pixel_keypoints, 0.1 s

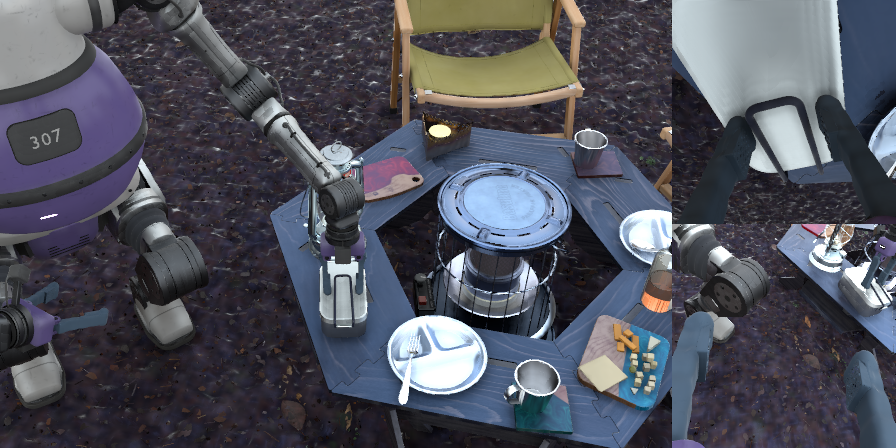R -444 137 1351, 46 -17 87, 86 35 -38, 100. L 15 128 1644, 2 85 53, 100 -2 0, 49. Camera 1280, -1 -74 -67

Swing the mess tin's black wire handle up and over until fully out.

R185648500 L504519502519591502493592502
